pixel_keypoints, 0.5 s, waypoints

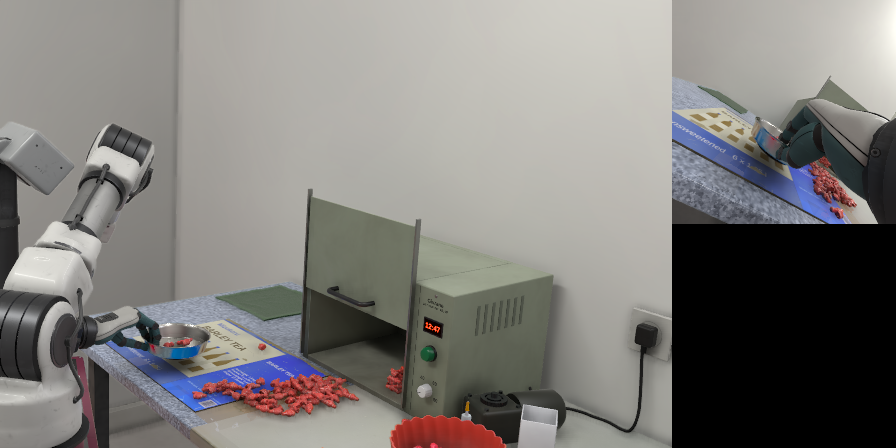R -404 254 1682, 49 64 59, 60 -74 31, 0, tips 15 42 123, 22 53 126, 2 53 125, -12 59 121. Camera 693, 6 -98 -21

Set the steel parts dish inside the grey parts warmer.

R319621481354674481360663481t506537477i496474487m502488493r500498499
